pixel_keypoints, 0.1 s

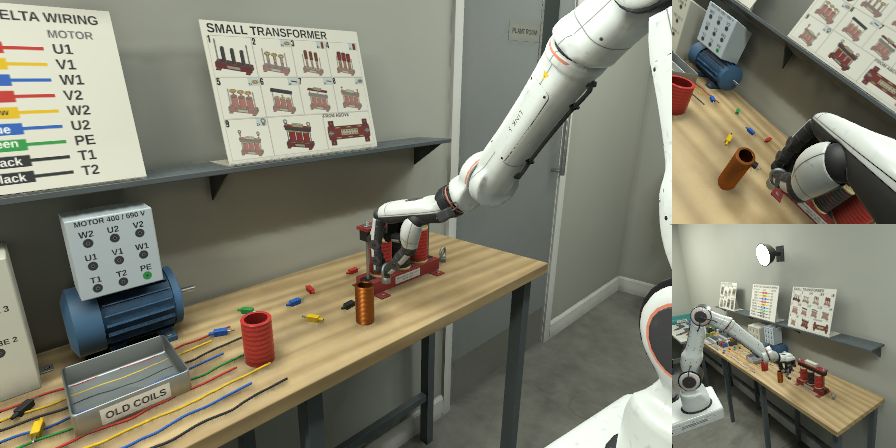R 106 90 925, -22 87 43, -76 -43 49, 0, tips 21 55 176, 33 72 178, 9 74 178, -15 60 82, -31 59 74. Camera 1300, -4 -96 -27

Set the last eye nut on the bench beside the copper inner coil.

R563512511551585510543579510t501505498i500498499m500497499r500500500l501500501
